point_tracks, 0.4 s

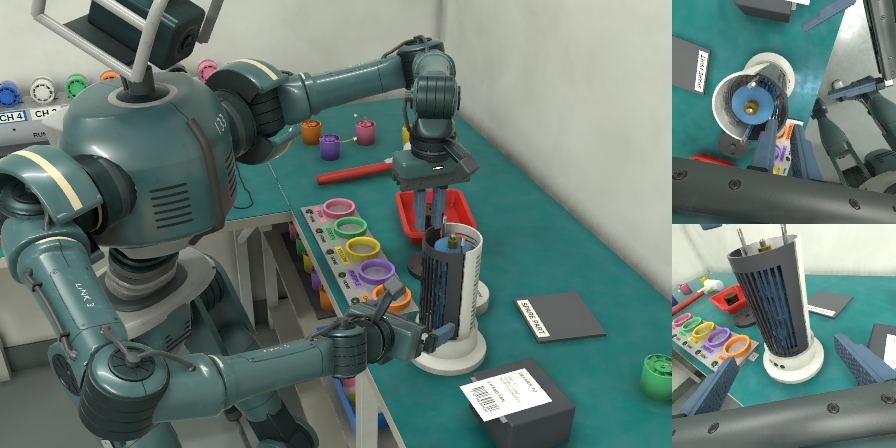R 122 147 1153, 54 -10 84, 82 28 -50, 110. L 146 -5 1165, 2 85 53, -96 16 -22, 17. Base. Camera 871, -2 -86 -52
0: (374.9, 334.1, 1.052)
1: (377.4, 303.0, 1.185)
2: (450.0, 331.2, 1.120)
10: (431.0, 151.7, 1.102)
11: (416.3, 221.7, 1.161)
12: (437.8, 218.1, 1.169)
base: (0.000, 0.000, 0.000)

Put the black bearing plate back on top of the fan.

0: (375.0, 334.3, 1.052)
1: (377.5, 303.2, 1.185)
2: (450.1, 331.4, 1.120)
10: (428.4, 135.1, 1.104)
11: (410.1, 206.4, 1.162)
12: (439.2, 201.6, 1.173)
